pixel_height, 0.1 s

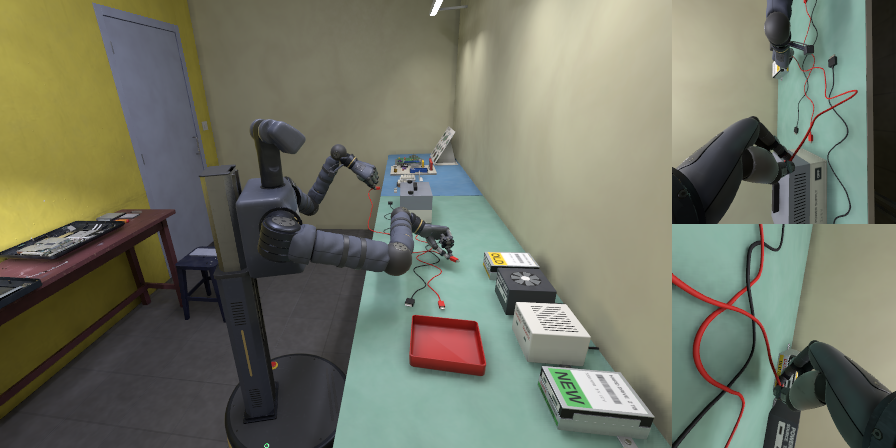R 373 578 1082, 40 61 -68, 86 1 51, 0, tips 15 37 124, 16 54 126, 6 44 65, -10 42 58, -22 41 53. L 145 419 1480, 48 79 38, -63 0 78, 0, tips 15 -38 125, 16 -53 126, 6 -44 67, -10 -42 59, -21 -40 54. Base. Camera 627, -2 37 93, 100 6 0

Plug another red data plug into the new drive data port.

R449245085500500500501t500506498i501494498m500500501r500500501l501499502 L372186208500500500500t500492498i502508498m500500500r500500500l500500500 B500500500
